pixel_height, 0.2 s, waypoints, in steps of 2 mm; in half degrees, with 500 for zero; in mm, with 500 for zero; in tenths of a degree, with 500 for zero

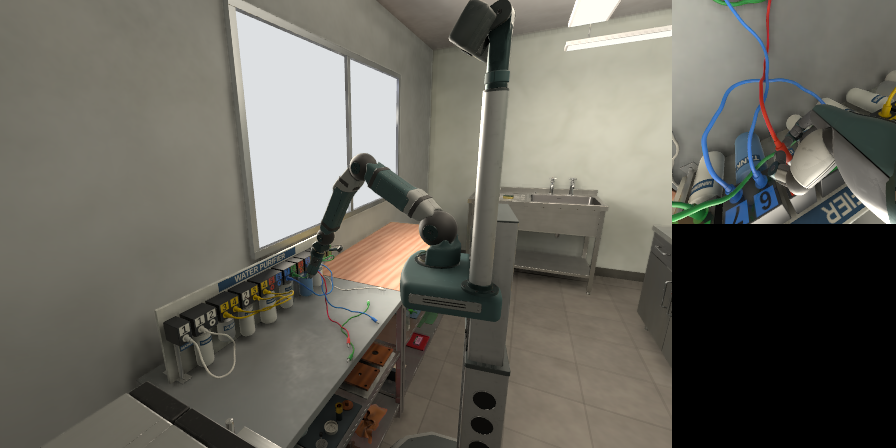R -131 574 1396, -20 49 85, -40 75 -53, 1, tips 20 35 106, 18 57 108, 6 45 62. Base. Camera 768, -1 25 97, 100 4 0

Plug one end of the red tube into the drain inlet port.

R307270090501498500499t501521487i505480486m500500501 B500500500
